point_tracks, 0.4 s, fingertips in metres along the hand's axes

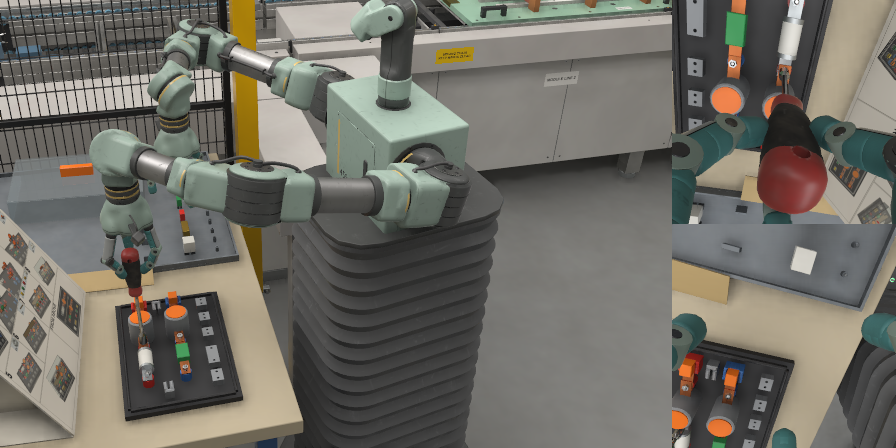R -339 -77 1807, -2 83 56, 100 2 2, 103, tips 0 -60 146, 52 30 147, -51 30 147. L -379 76 1548, -2 83 55, -56 44 -70, 24, tips 0 26 147, 19 -8 147, -9 -11 144. Base. Camera 2027, 3 -83 -56
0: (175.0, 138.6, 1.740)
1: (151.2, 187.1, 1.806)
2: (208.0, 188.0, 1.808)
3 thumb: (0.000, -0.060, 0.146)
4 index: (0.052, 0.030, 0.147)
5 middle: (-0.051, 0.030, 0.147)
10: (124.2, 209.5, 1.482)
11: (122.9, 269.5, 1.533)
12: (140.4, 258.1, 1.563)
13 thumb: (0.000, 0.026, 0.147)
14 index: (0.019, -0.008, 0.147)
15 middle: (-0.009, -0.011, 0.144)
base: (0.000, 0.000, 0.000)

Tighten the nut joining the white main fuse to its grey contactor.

0: (175.1, 138.6, 1.740)
1: (151.2, 187.0, 1.806)
2: (208.1, 188.0, 1.808)
5 middle: (-0.052, 0.030, 0.147)
10: (124.7, 209.2, 1.481)
11: (124.3, 262.9, 1.549)
12: (139.6, 264.4, 1.546)
13 thumb: (-0.001, 0.000, 0.134)
14 index: (-0.008, 0.014, 0.126)
15 middle: (0.010, 0.003, 0.130)
